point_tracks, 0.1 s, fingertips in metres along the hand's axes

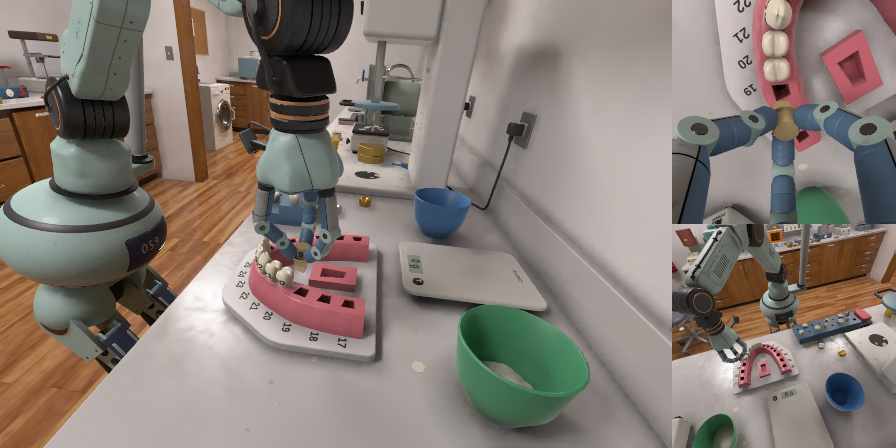R -43 28 415, -4 86 50, 94 -14 31, 14, tips 0 -14 145, 14 8 146, -13 7 146. Base. Camera 326, 7 -90 -43
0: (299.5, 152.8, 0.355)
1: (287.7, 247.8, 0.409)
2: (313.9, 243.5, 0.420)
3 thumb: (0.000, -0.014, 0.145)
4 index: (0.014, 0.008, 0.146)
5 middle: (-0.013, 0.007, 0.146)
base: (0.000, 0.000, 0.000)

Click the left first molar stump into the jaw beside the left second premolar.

0: (297.7, 156.4, 0.360)
1: (293.2, 250.0, 0.415)
2: (308.9, 247.1, 0.421)
3 thumb: (0.000, 0.000, 0.139)
4 index: (-0.005, -0.001, 0.135)
5 middle: (0.007, -0.004, 0.134)
